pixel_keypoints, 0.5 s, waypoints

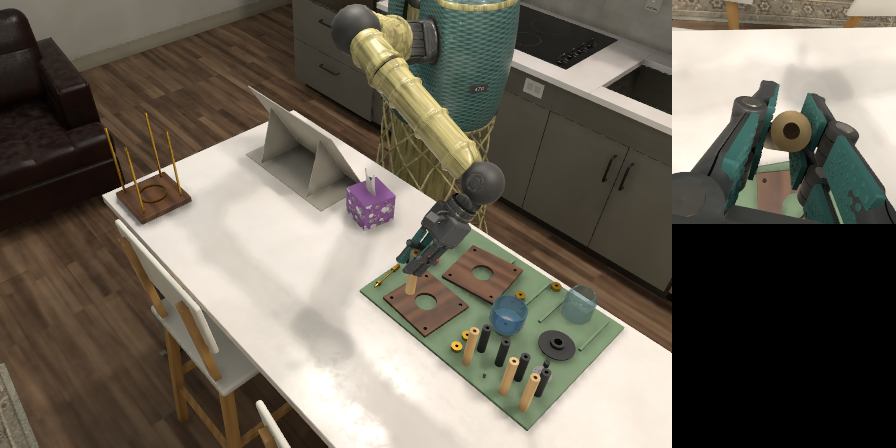R 166 84 1263, -55 72 43, -33 -66 67, 21. Base. Camera 1250, 1 -74 -67

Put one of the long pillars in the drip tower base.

R549450490515509505514499494 B500500500
